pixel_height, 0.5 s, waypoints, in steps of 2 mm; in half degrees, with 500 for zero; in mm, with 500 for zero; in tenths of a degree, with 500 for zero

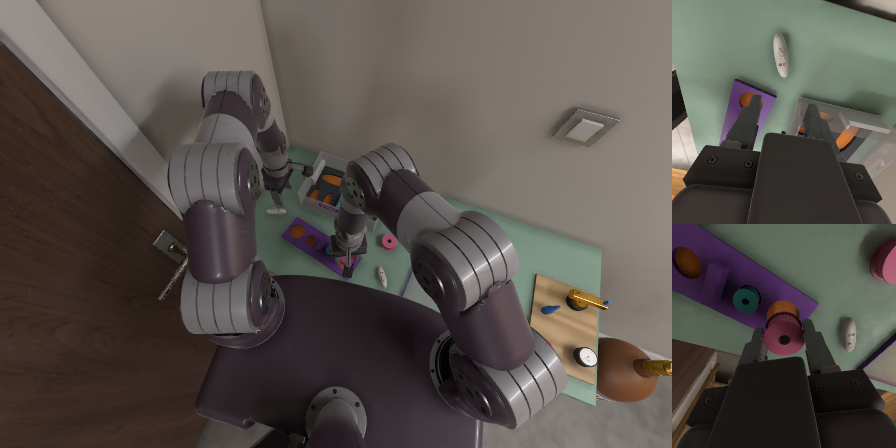R 34 869 313, 0 100 1, 99 0 13, 46. L -163 819 503, -1 100 -4, 34 4 94, 55. Base. Camera 1716, 0 90 44, 100 0 0

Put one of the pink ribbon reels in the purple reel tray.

R346256423500500500490 L271196438500464501500
